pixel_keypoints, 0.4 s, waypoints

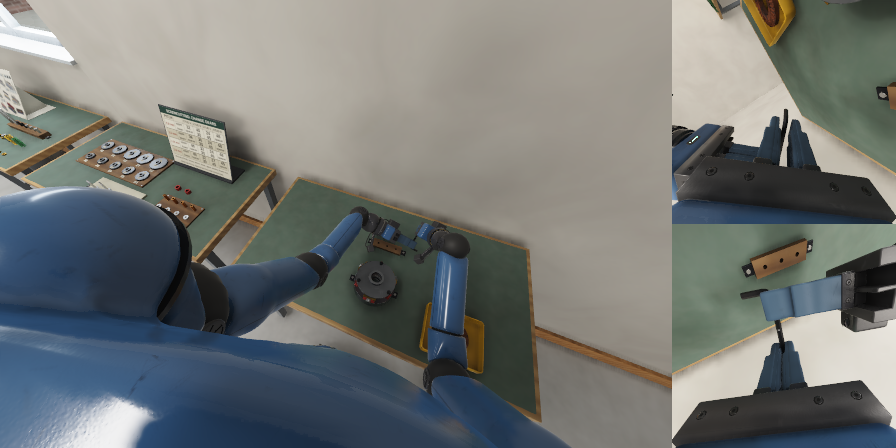R 314 22 824, -1 -17 99, -88 -47 -9, 6. L 282 74 841, 89 46 8, -1 -17 99, 15. Base. Camera 1759, 0 -58 -82

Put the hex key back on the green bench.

R598519499586509499582506500 L544505499570524505574529492 B500500500
